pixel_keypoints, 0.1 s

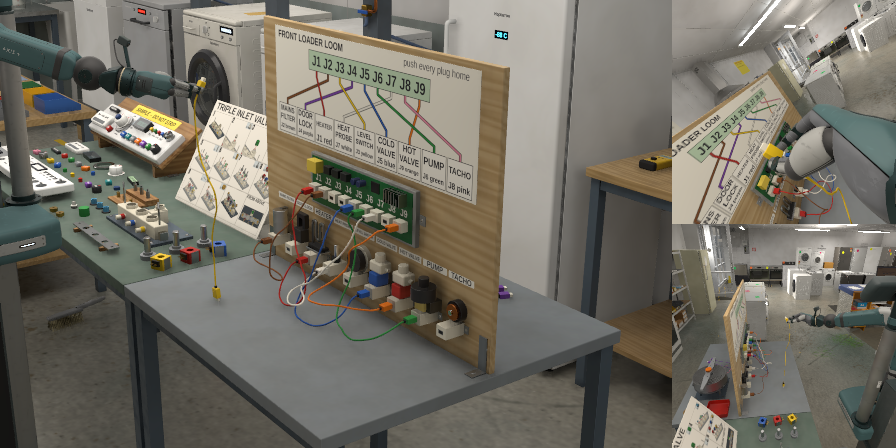R -316 -306 2305, 80 4 59, 55 31 -77, 5, tips 16 32 124, 16 59 125, 7 45 63. Base. Camera 995, -1 -94 -33

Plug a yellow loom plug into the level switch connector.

R299309491348319488352322490t502516495i503485494m500500500 B500500500
